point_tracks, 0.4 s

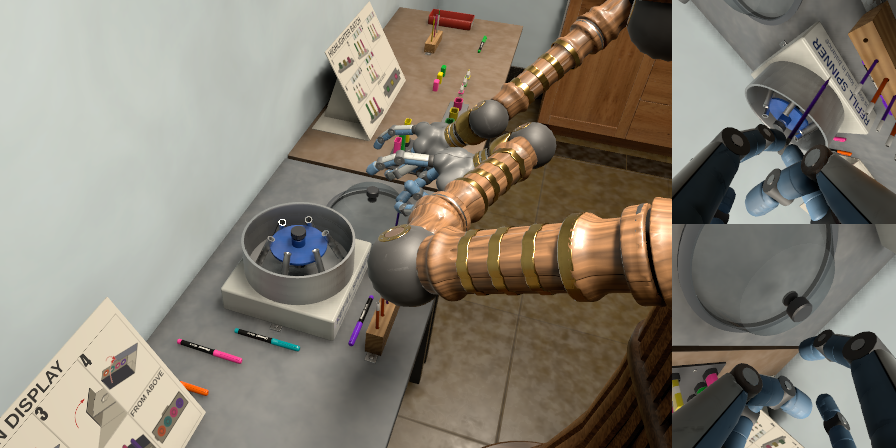R 153 -144 1518, -62 28 73, -58 -79 -19, 27, tips 0 21 147, 34 0 179, 0 68 185, -34 0 179. L 137 -44 1249, -75 34 57, 62 66 42, 47, tips 0 -31 133, 11 0 178, 0 -97 179, -10 0 178. Base. Camera 1829, 2 -76 -65
0: (432.2, 146.8, 1.430)
1: (402.0, 172.7, 1.522)
2: (391.2, 157.3, 1.513)
3: (0.000, 0.021, 0.147)
4: (0.034, 0.000, 0.179)
5: (0.000, 0.068, 0.185)
6: (-0.034, 0.000, 0.179)
10: (452.6, 179.1, 1.181)
11: (411.4, 212.4, 1.263)
12: (392.5, 190.1, 1.235)
13: (0.000, -0.031, 0.133)
14: (0.011, 0.000, 0.178)
15: (0.000, -0.097, 0.179)
16: (-0.010, 0.000, 0.178)
base: (0.000, 0.000, 0.000)

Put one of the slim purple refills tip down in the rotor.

0: (432.1, 146.9, 1.430)
1: (401.7, 172.4, 1.522)
2: (391.4, 157.8, 1.514)
3: (0.000, 0.030, 0.135)
5: (0.000, 0.076, 0.184)
10: (416.1, 172.7, 1.148)
11: (370.9, 196.1, 1.235)
12: (355.0, 171.4, 1.201)
14: (0.005, 0.000, 0.175)
16: (-0.004, 0.000, 0.174)
